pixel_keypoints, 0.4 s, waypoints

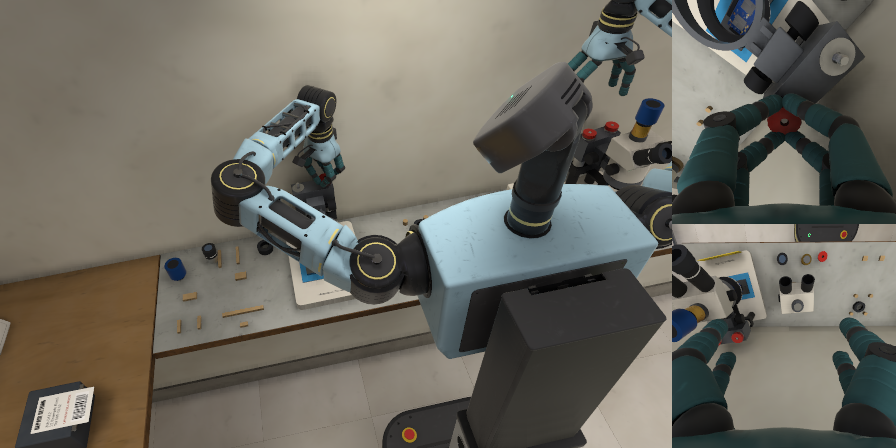R 530 -277 1000, 8 68 73, -98 19 -7, 101, tips 18 -59 131, 19 59 131, -19 59 131, -19 -59 131. L -27 -117 1207, 7 64 76, -77 -45 45, 0, tips 20 6 129, 19 -8 130, -19 -5 129, -19 7 130. Base. Camera 1875, -8 -68 -73

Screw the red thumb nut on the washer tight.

R773216500t500499500i500500500m500500500r500500501 L483373500487422505488435496t499510501i500494500m500490501r500508501 B500500500
